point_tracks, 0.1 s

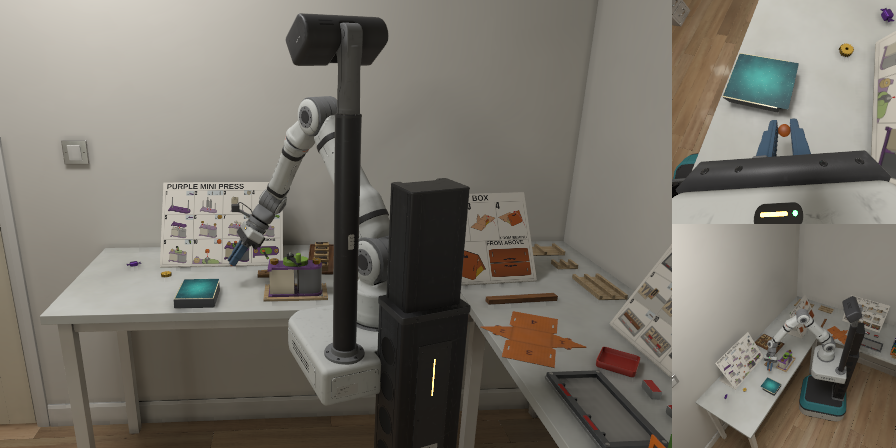R -321 113 1689, -56 83 4, -36 -29 89, 17. Base. Camera 711, 1 -95 -30
0: (253.4, 227.5, 1.684)
1: (233.2, 261.4, 1.673)
2: (230.9, 257.3, 1.706)
base: (0.000, 0.000, 0.000)

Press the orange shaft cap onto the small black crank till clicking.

0: (263.3, 217.6, 1.667)
1: (242.4, 250.9, 1.663)
2: (241.0, 248.7, 1.681)
